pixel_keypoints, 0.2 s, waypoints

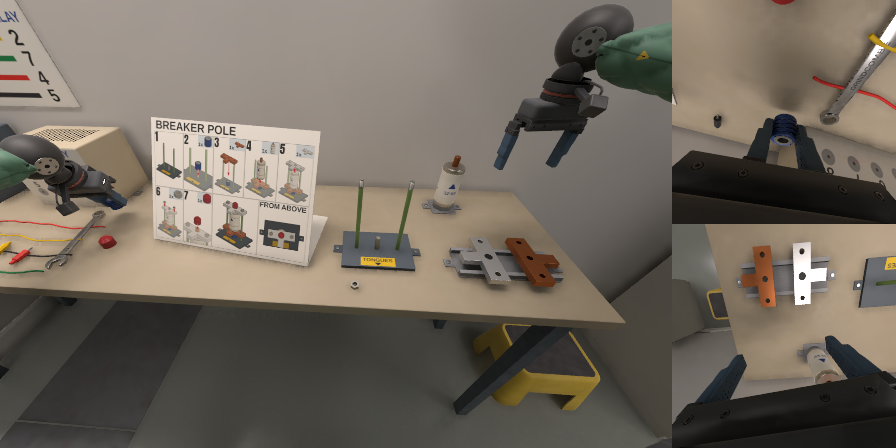R 407 -133 531, 0 77 64, -100 6 -7, 110. L -622 -63 698, -4 34 94, -100 7 -7, 30. Camera 452, 0 -77 -64

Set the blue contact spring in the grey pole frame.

R721315500 L238433498275465500283464497
